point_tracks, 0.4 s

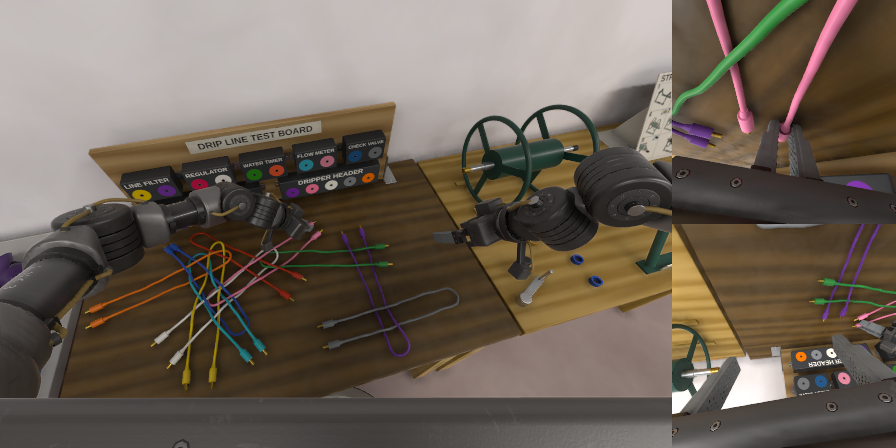R 271 6 623, -24 6 97, -90 36 -25, 110. L -89 5 870, 43 17 89, -67 -60 44, 13. Base. Head 0 54. Camera 725, 0 -58 -81
0: (505.7, 222.1, 0.507)
1: (483.7, 215.3, 0.639)
2: (435.9, 236.9, 0.607)
10: (282.2, 217.2, 0.763)
11: (302.2, 221.4, 0.877)
12: (309.1, 228.1, 0.862)
base: (0.000, 0.000, 0.000)
head: (-0.001, 0.948)

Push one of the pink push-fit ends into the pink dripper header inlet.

0: (505.9, 222.0, 0.507)
1: (483.8, 215.2, 0.639)
2: (436.1, 236.9, 0.607)
10: (277.0, 216.0, 0.743)
11: (299.6, 222.0, 0.854)
12: (303.8, 226.1, 0.845)
